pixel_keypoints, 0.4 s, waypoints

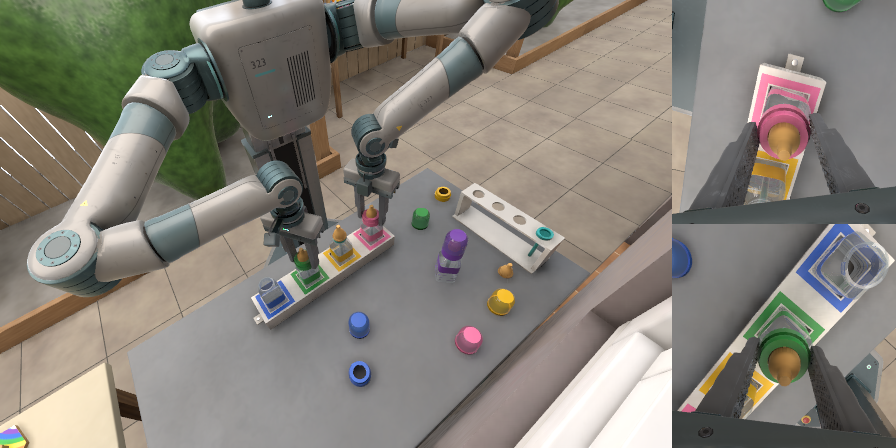R -81 90 762, 10 63 77, -92 -24 32, 51. L 98 -21 829, 10 63 77, 85 35 -40, 53. Base. Camera 760, -10 -64 -76

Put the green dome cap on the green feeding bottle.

R456491457482545458451530466 L535423460549482461521467468 B500500500
